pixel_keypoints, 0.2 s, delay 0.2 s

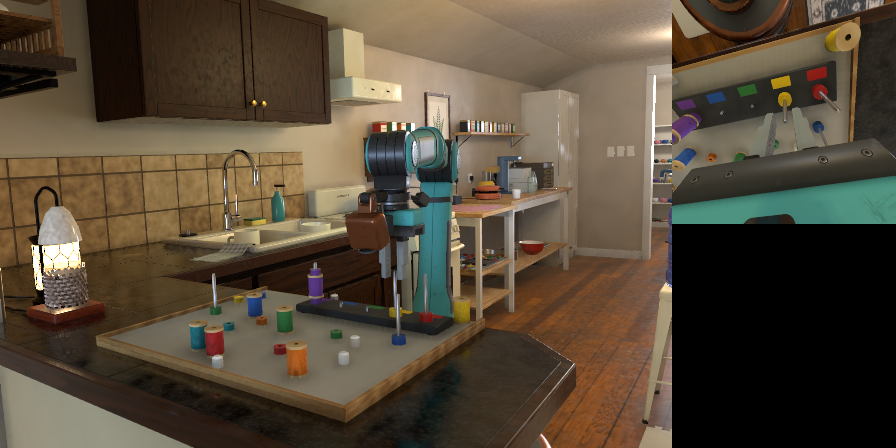R 111 92 1074, 4 99 12, 80 4 -59, 24. Camera 337, -4 -99 -12

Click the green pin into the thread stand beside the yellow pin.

R515452519508542519526546520
